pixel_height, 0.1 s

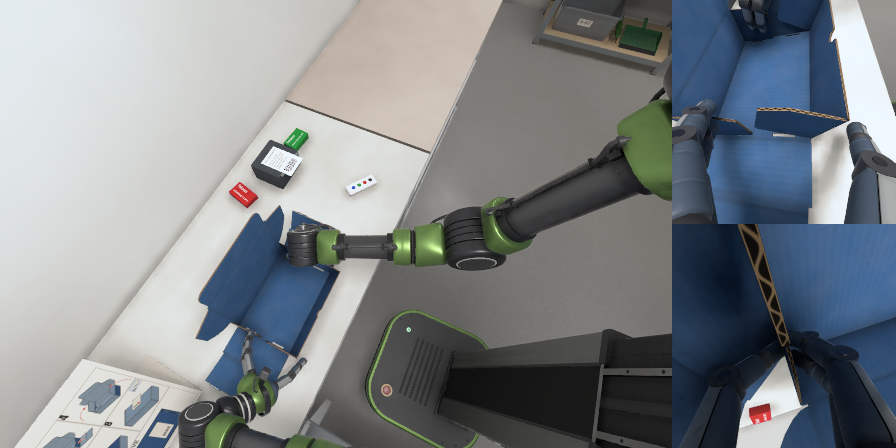R -149 864 309, -40 91 2, -52 -21 -82, 0, tips 0 -6 145, 12 7 147, -12 10 146. L -185 841 45, 16 60 78, 87 28 -40, 126, tips 0 75 146, 12 -74 146, -12 -75 146. Base. Camera 903, -4 91 42, 100 4 0

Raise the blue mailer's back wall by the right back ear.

R296253035500500499501t500516493i500480490m500476487 L271346054499500498500t500500500i500500500m500500500 B500500500
